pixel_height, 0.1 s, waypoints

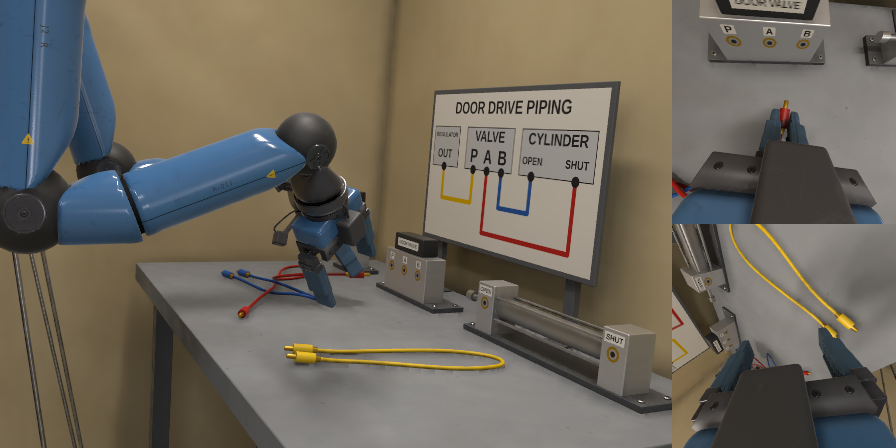R 27 191 982, 28 79 54, -52 60 -61, 94. L 50 250 1336, 59 80 13, 23 -1 -97, 14. Base. Camera 321, 1 13 99, 100 -7 0

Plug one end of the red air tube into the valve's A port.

R345271130500500501500 L374265071500477501486 B500500500
